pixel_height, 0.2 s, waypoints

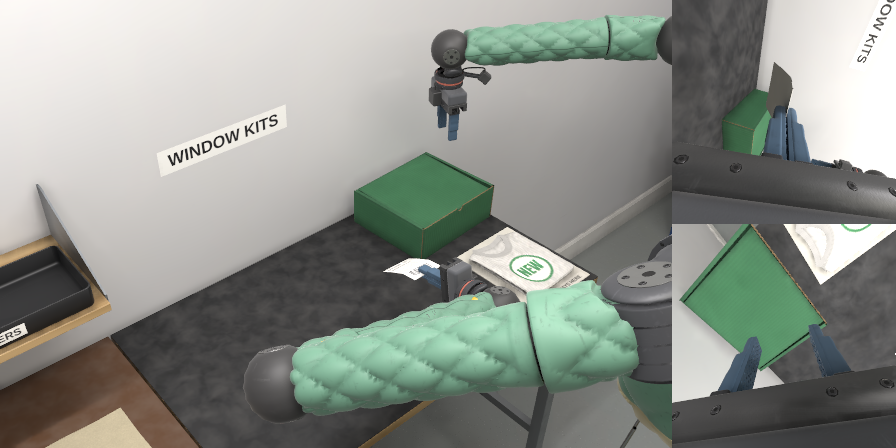R 258 896 1603, 4 100 2, 27 1 -96, 54. L 175 1030 1223, -59 20 79, -12 -98 16, 0. Base. Camera 1223, -1 59 81, 100 2 0

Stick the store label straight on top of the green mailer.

R444129321499509499500 L428261194501499501500 B500500500
